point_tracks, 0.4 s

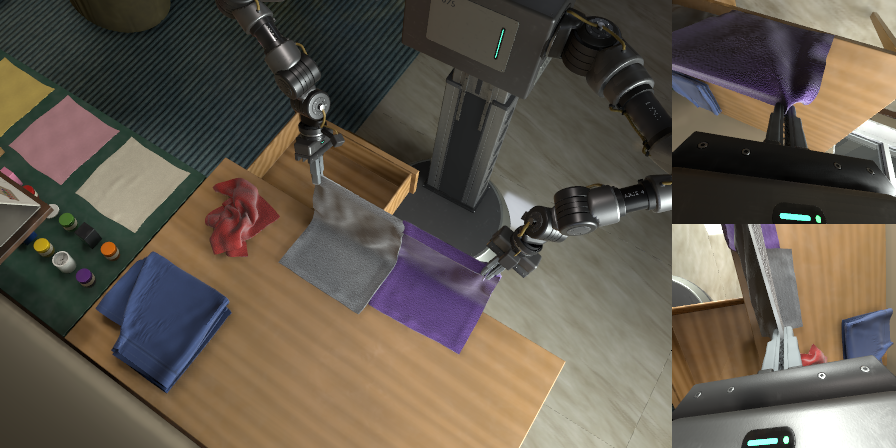R -46 -118 1644, 7 82 56, -52 51 -68, 3. L 359 113 1517, -43 54 72, 75 66 -5, 4. Base. Camera 2482, -3 -45 -89
0: (312.6, 134.4, 1.577)
1: (319.2, 174.6, 1.652)
2: (314.4, 178.8, 1.637)
10: (520.1, 244.8, 1.430)
11: (491.4, 274.5, 1.517)
12: (483.6, 267.7, 1.518)
base: (0.000, 0.000, 0.000)

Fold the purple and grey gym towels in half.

0: (307.7, 133.2, 1.535)
1: (308.1, 178.0, 1.599)
2: (304.0, 180.7, 1.583)
10: (517.9, 244.8, 1.391)
11: (487.7, 281.2, 1.461)
12: (479.8, 274.3, 1.464)
